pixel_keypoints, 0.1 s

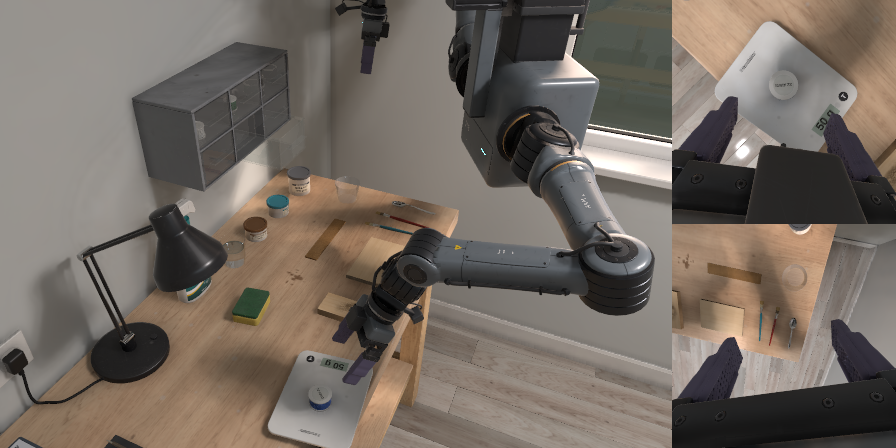R 83 -437 1560, -12 86 49, 5 -49 87, 94. L 20 256 1100, -49 76 43, -19 -57 80, 94. Base. Camera 1872, 0 -81 -58

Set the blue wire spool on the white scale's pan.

R536193500529269500529253500 L541631499503663499515730499 B500500500
